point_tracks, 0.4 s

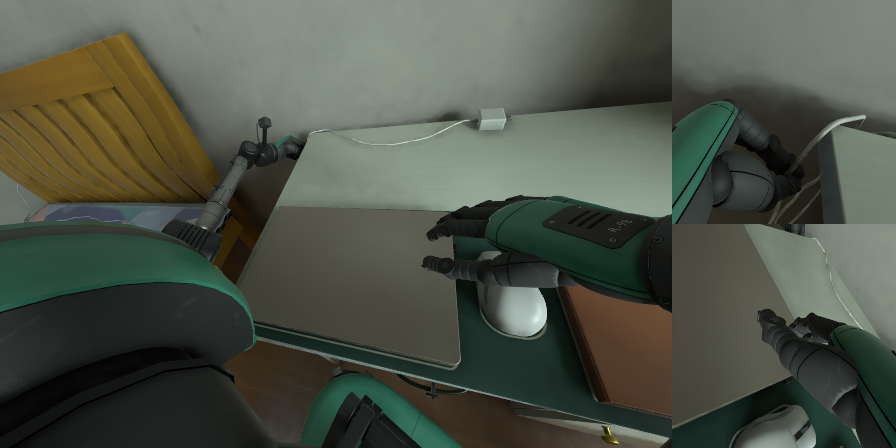R 171 63 249, 17 56 81, -44 -69 58, 24, tips 69 87 86, 31 122 114, 6 131 120, -20 123 116, -44 104 100. L -85 -245 768, 89 18 41, 14 75 -65, 0, tips 15 -40 125, 23 -46 124, 8 -49 127, -9 -40 60, -21 -40 55. Base. Head 39 35. Camera 1106, -22 -61 -76
0: (556.7, 215.7, 0.152)
1: (506.6, 297.1, 0.236)
2: (473.1, 263.7, 0.262)
3: (0.069, 0.087, 0.086)
4: (0.031, 0.122, 0.114)
5: (0.006, 0.131, 0.120)
6: (-0.020, 0.123, 0.116)
7: (-0.044, 0.104, 0.100)
10: (275.2, 139.9, 0.719)
11: (310.5, 153.2, 0.762)
12: (310.1, 150.0, 0.775)
13: (0.015, -0.040, 0.125)
14: (0.023, -0.046, 0.124)
15: (0.008, -0.049, 0.127)
16: (-0.009, -0.040, 0.060)
17: (-0.021, -0.040, 0.055)
base: (0.000, 0.000, 0.000)
head: (0.684, 0.618)

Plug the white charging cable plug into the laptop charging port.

0: (556.6, 215.7, 0.152)
1: (506.5, 297.0, 0.236)
2: (473.2, 263.8, 0.262)
4: (0.030, 0.122, 0.115)
5: (0.005, 0.131, 0.120)
7: (-0.045, 0.104, 0.100)
13: (0.016, -0.055, 0.120)
14: (0.022, -0.043, 0.123)
15: (0.006, -0.041, 0.123)
16: (-0.009, -0.041, 0.058)
17: (-0.021, -0.041, 0.052)
